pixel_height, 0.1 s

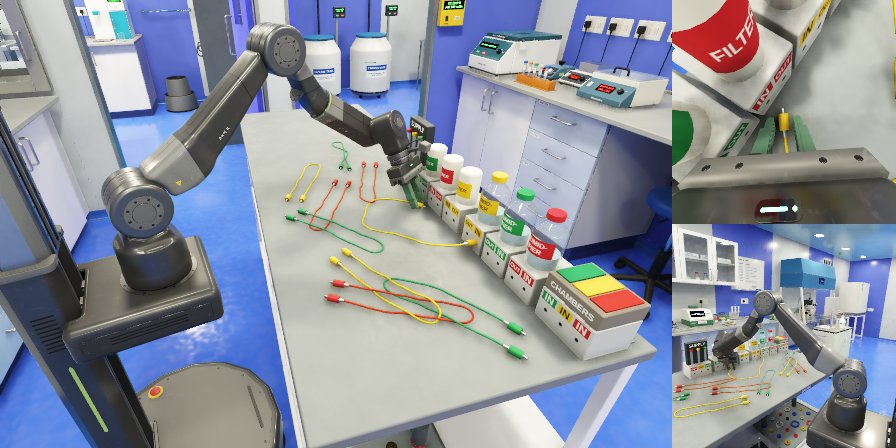R 221 531 964, 37 88 -28, -60 0 -80, 26. Base. Camera 547, -1 53 85, 100 2 0

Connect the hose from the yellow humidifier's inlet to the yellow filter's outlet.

R416201016500500500474 B500500500
